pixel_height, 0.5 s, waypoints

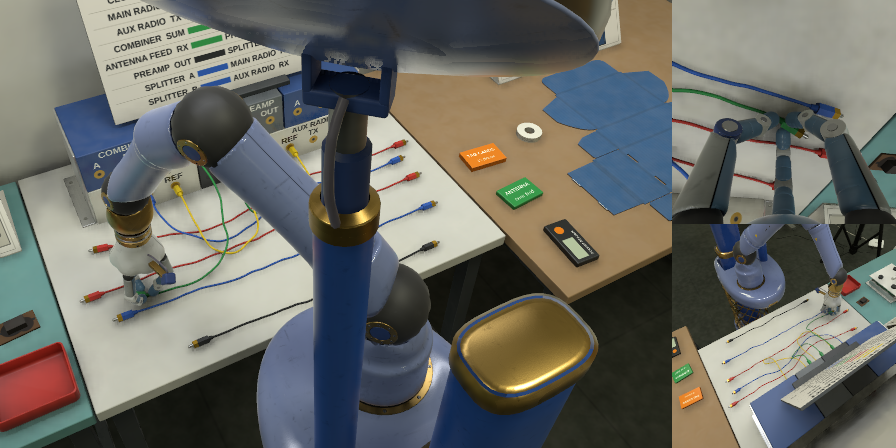R -333 1006 765, -7 100 -2, -96 -7 -28, 11, tips 0 -15 146, 11 5 146, -12 6 146. Base. Camera 1024, 1 73 68, 100 -2 0

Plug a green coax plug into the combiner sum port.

R142291018496499512489t500505498i494498497m507498497 B500500500
